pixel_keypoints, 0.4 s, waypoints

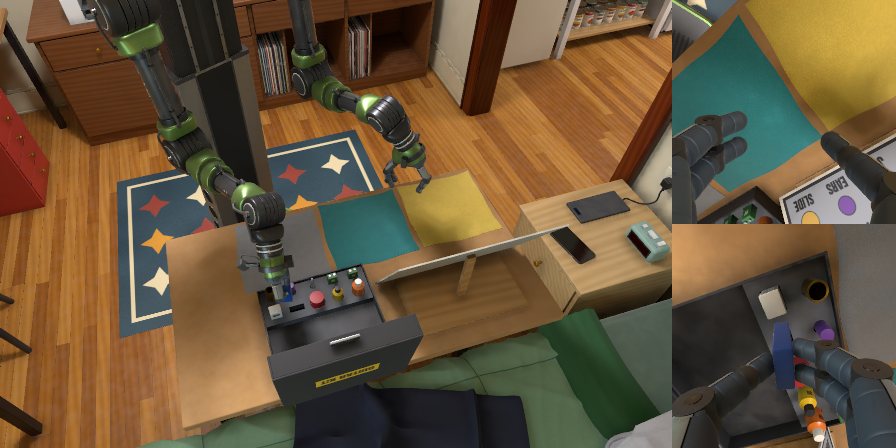R -133 160 1249, 10 60 79, -7 -79 61, 11, tips 0 -14 145, 12 14 146, -12 13 147. L 197 -111 1418, 4 63 77, 90 31 -30, 59, tips 0 39 146, 12 -38 147, -12 -37 146. Base. Camera 1198, -4 -63 -77

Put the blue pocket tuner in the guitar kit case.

R447560515456602517455592512t500507497i500494498m500493498 L571393500583447499554433501t500500500i500500500m500500500
